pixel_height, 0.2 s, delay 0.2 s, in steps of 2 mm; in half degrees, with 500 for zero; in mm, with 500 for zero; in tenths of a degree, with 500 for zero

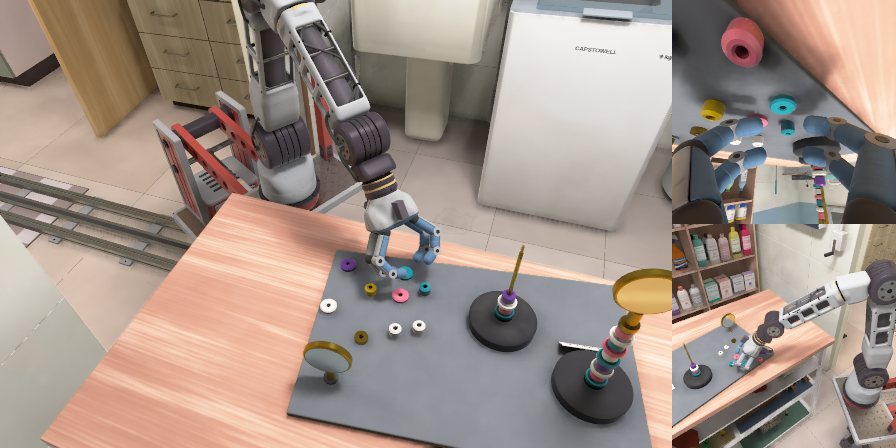R 84 712 572, 31 78 -54, 86 0 51, 39, tips 18 -28 131, 18 27 131, -18 27 131, -18 -27 131. Base. Camera 1607, -5 71 70, 100 7 0

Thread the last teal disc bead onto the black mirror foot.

R411276439500500499493t500504500i500498500m500498500r500502500 B500500500
